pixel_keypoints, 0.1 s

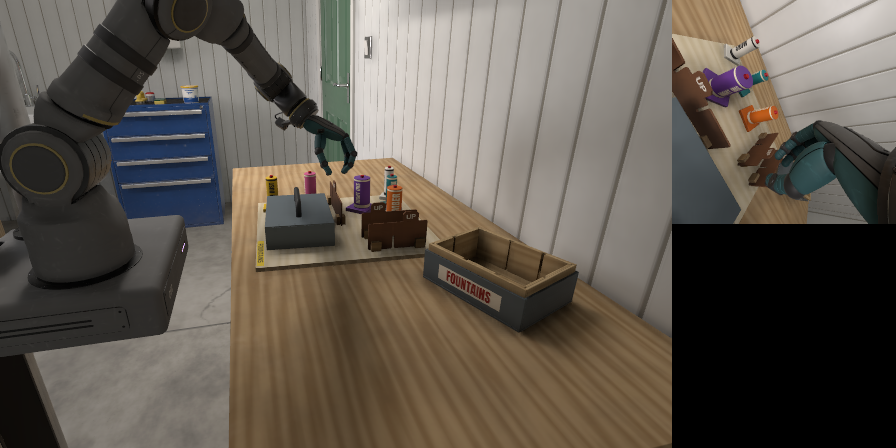R 1 -114 845, 14 99 -3, 98 -13 16, 20, tips 12 23 104, 18 55 105, 3 56 105. Base. Camera 370, -1 -92 -39

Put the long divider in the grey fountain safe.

R490341596487418589507415589t500500500i500500500m500500500 B500500500
